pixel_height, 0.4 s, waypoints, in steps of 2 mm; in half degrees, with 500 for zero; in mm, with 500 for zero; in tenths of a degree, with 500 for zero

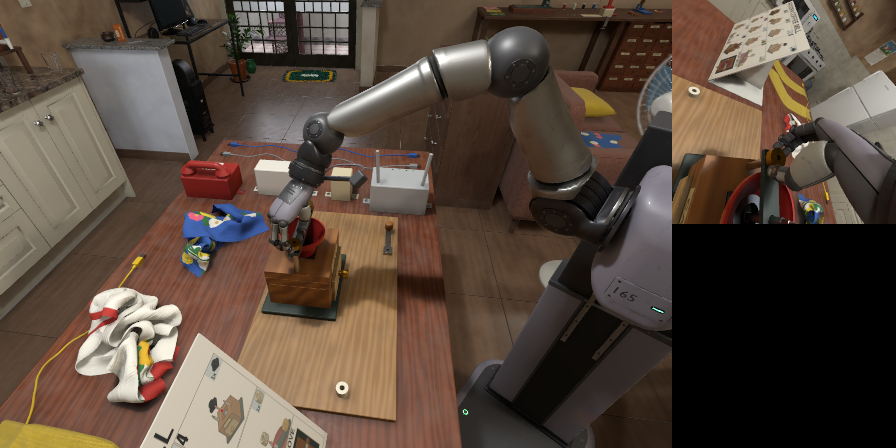R -83 443 472, 0 100 0, -69 0 -72, 16, tips 9 26 104, 21 54 104, 6 54 104, -8 34 51. Base. Camera 1501, -1 65 76, 100 1 0

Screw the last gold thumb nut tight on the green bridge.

R294241530501612501486t508520493i498491497m500492497r500501497 B500500500
